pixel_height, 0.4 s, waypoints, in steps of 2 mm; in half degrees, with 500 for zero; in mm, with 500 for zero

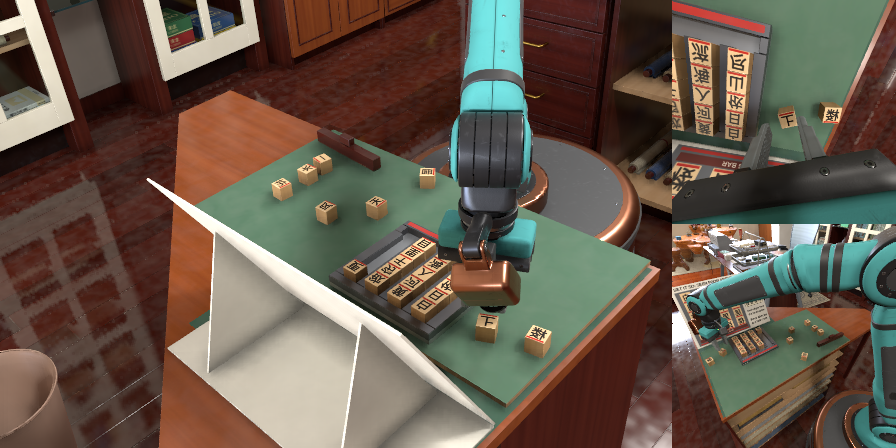R 132 648 716, -1 100 0, 94 1 -35, 36. Camera 1430, -6 58 81, 100 9 0

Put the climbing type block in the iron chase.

R487301389500499499500
